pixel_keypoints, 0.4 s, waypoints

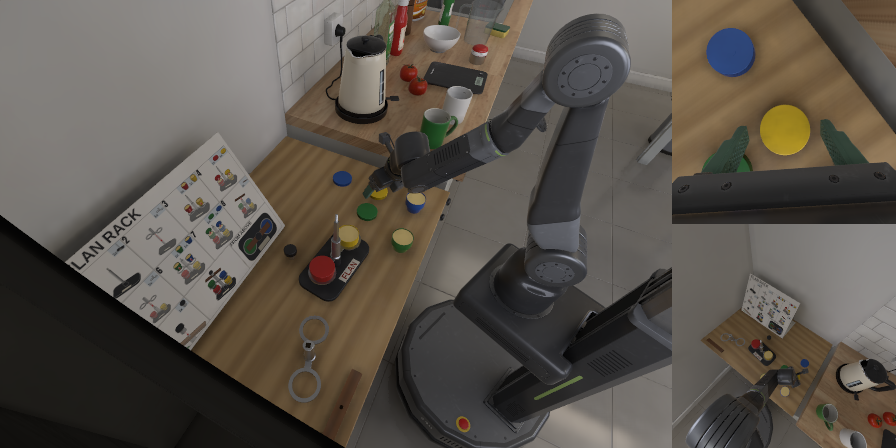R 128 -106 1020, -24 29 93, 84 -41 35, 82. Camera 757, 2 -62 -78

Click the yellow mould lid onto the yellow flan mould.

R557421509533453515549441501
